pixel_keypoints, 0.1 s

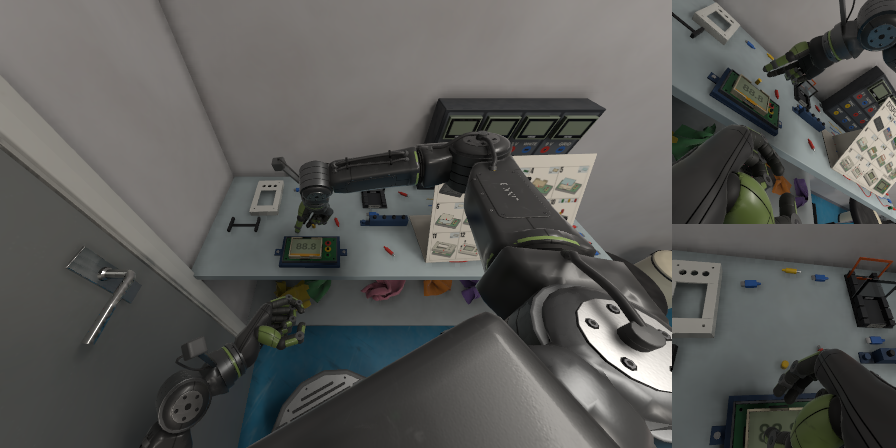R -96 4 653, -43 72 55, 39 -39 83, 32, tips 15 23 124, 24 70 126, 6 70 126, -10 41 66, -21 39 60. L -60 193 467, 97 1 24, 20 56 -80, 10, tips 17 -29 106, 18 -65 108, 6 -43 74, -10 -40 66, -21 -39 60. Base. Head -25 49. Camera 596, 0 -65 -76

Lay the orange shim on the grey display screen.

R486444515467498524474489509t500505500i500494500m500494500r500500500l500500500 L408647500471650495470627505t500500500i500500500m500500500r500500500l500500500 B500500500 E501500
